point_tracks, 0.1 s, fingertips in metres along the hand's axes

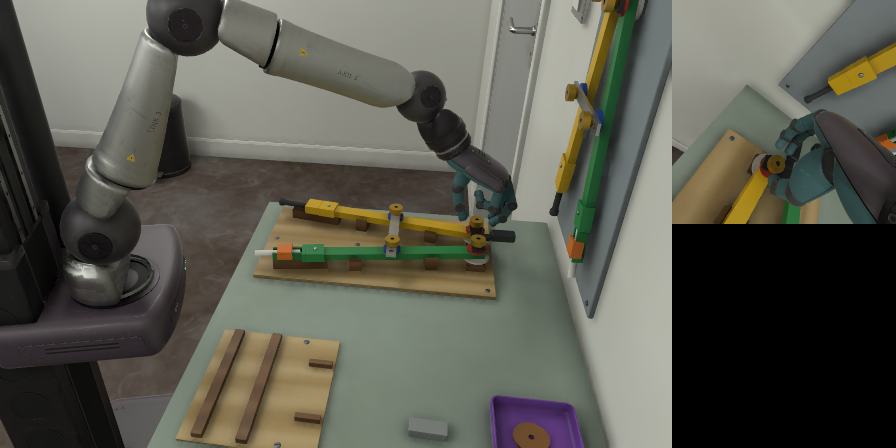R 240 -16 982, 0 84 54, 99 8 -12, 34, tips 15 22 124, 24 71 126, 6 71 125, -10 40 66, -21 39 59. Base. Camera 593, -1 -84 -54
0: (487.5, 149.0, 0.918)
1: (461.1, 212.6, 0.986)
2: (493.6, 215.1, 0.979)
3 thumb: (0.015, 0.022, 0.124)
4 index: (0.024, 0.071, 0.126)
5 middle: (0.006, 0.071, 0.125)
6 ring: (-0.010, 0.040, 0.066)
7 little: (-0.021, 0.039, 0.059)
base: (0.000, 0.000, 0.000)

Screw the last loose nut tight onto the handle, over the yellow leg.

0: (488.0, 149.1, 0.915)
1: (463.5, 216.6, 0.973)
2: (492.3, 211.3, 0.987)
3 thumb: (0.014, 0.021, 0.124)
4 index: (0.024, 0.072, 0.126)
5 middle: (0.006, 0.072, 0.125)
